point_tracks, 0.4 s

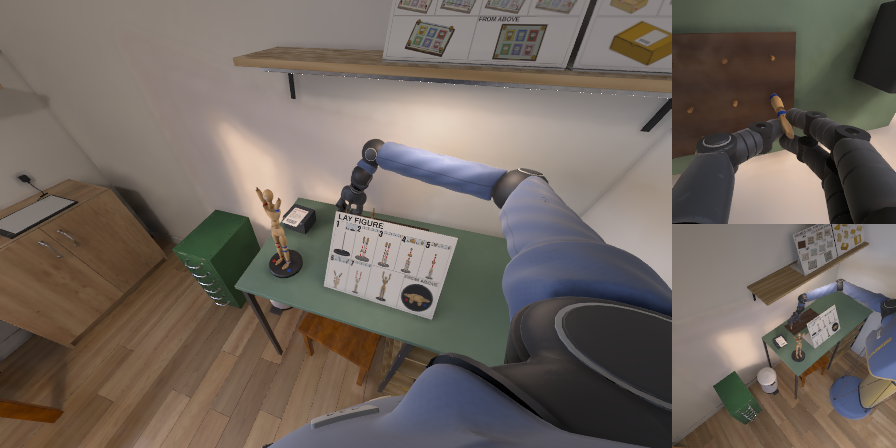R 55 -59 1058, -16 46 88, -89 -45 7, 0, tips 0 -11 176, 15 11 178, -15 5 176. Base. Head -22 44. Camera 780, 0 -72 -69
0: (352.4, 196.1, 0.953)
1: (348.5, 211.4, 1.057)
2: (344.7, 209.5, 1.058)
3: (0.000, -0.011, 0.176)
4: (0.015, 0.011, 0.178)
5: (-0.015, 0.005, 0.176)
base: (0.000, 0.000, 0.000)
head: (-0.387, 0.760)

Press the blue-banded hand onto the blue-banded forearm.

0: (352.3, 197.5, 0.959)
1: (348.3, 212.5, 1.063)
2: (344.6, 210.6, 1.065)
3: (0.000, -0.007, 0.174)
4: (0.015, 0.003, 0.175)
5: (-0.015, 0.005, 0.177)
base: (0.000, 0.000, -0.001)
